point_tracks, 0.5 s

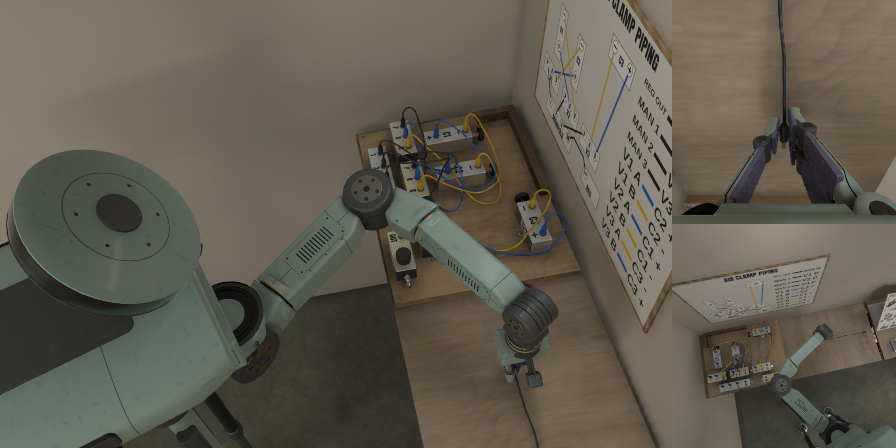R 351 282 1347, 11 53 84, -98 19 1, 11. Base. Camera 1326, -12 -59 -80
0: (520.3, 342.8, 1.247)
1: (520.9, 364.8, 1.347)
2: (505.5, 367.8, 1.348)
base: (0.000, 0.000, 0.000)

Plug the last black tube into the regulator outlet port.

0: (475.0, 255.1, 1.252)
1: (487.2, 296.9, 1.328)
2: (479.2, 302.3, 1.323)
